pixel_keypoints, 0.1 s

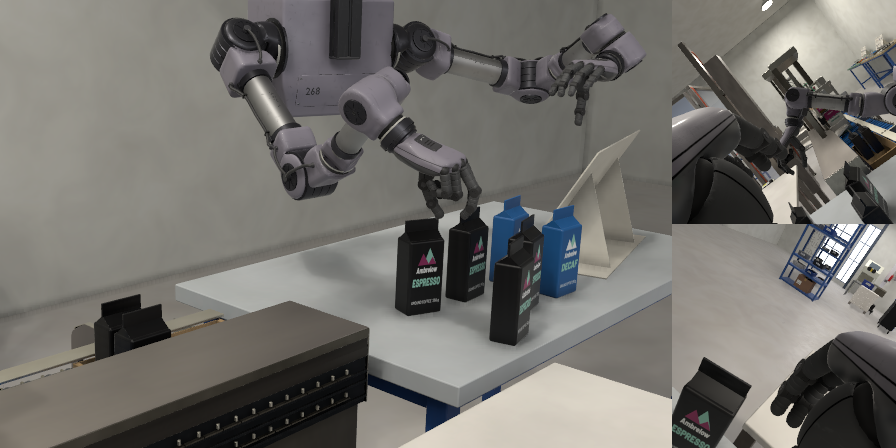R 190 -23 1468, 22 94 27, 87 -6 -49, 32, tips 15 23 124, 23 71 125, 5 70 125, -11 40 66, -27 38 59. L 480 -244 1860, -41 89 -21, 55 42 72, 96, tips 15 12 123, 26 -106 124, 5 -106 125, -16 -106 122, -40 -102 103. Base. Camera 1354, 3 -97 -24

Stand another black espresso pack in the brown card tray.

R635370508635476507662473509t499500500i500500500r500500500l500500500 L750249500740344500719301500t500500500i500500500m500501500r500499500l500500500 B500500500
